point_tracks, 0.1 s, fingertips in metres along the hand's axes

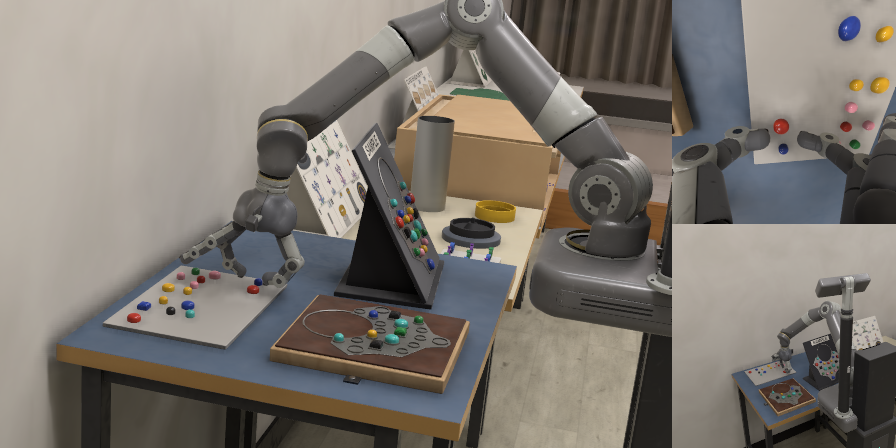R -152 100 1876, -21 92 32, -94 -28 21, 32, tips 0 -29 157, 30 125 157, 0 26 160, -30 123 159. Camera 1525, 8 -95 -29
0: (264.6, 217.1, 1.837)
1: (265.6, 281.8, 1.870)
2: (239.4, 273.4, 1.881)
3 thumb: (0.000, -0.029, 0.157)
4 index: (0.030, 0.125, 0.157)
5 middle: (0.000, 0.026, 0.160)
6 ring: (-0.030, 0.123, 0.159)

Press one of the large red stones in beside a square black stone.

0: (264.1, 222.2, 1.839)
1: (262.6, 285.8, 1.873)
2: (241.3, 279.0, 1.882)
3 thumb: (0.000, -0.025, 0.157)
4 index: (0.030, 0.124, 0.157)
5 middle: (0.000, 0.022, 0.160)
6 ring: (-0.030, 0.126, 0.156)
